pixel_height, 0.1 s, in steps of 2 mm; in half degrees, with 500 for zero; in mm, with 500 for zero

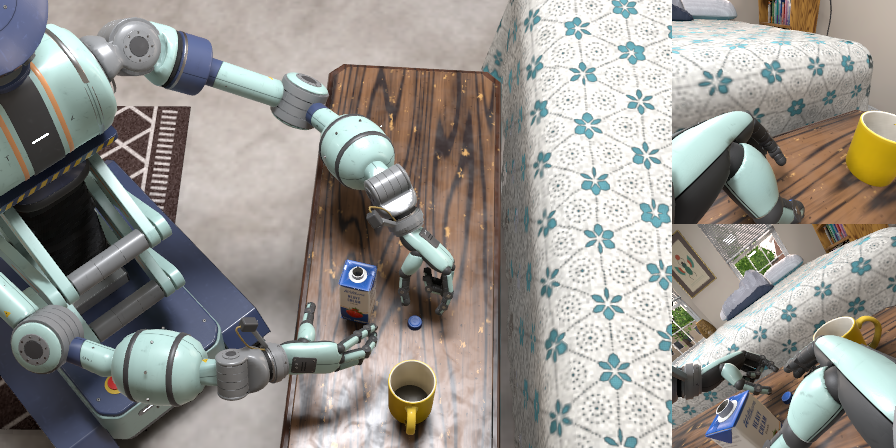R -24 1513 818, 38 37 85, 91 1 -41, 96, tips 15 -10 124, 21 103 125, 4 105 125, -12 105 122. L 121 1559 874, -17 81 -55, -95 1 31, 29, tips 15 -16 124, 15 -77 125, 6 -44 75, -10 -40 66. Camera 2126, -2 83 56, 100 2 0

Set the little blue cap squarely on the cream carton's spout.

R343319306500500500500t500501500i500502500m500500500r500500500 L421305279501501500501t499500500i500500500m500500500r500499500
